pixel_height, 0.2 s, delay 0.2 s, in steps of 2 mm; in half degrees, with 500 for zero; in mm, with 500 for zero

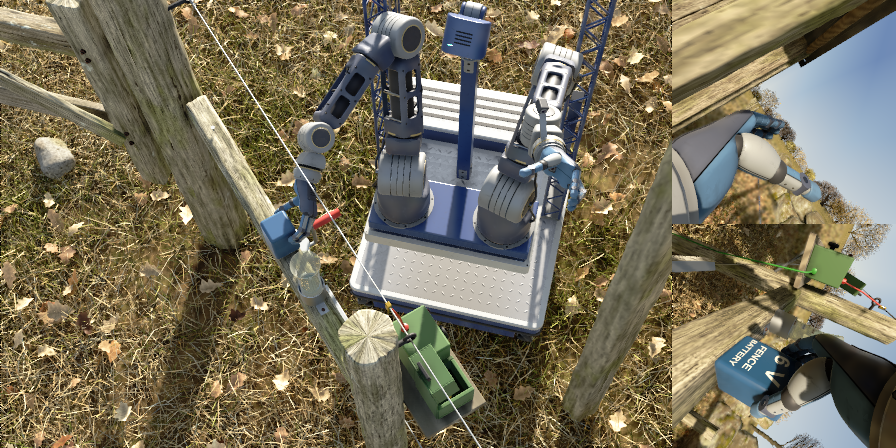R -290 1975 1009, -73 53 -44, 52 0 -86, 72, tips 13 -4 105, 18 81 106, 3 82 105, -10 82 102. L 247 1531 845, -54 -45 -71, -82 8 57, 81, tips 13 10 103, 18 -89 104, 3 -89 105, -11 -90 102. Camera 2888, -8 89 45, 100 9 0

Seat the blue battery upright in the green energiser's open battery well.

R287225457500500500476t500515500i500492500m500492500r500491500 L548184678
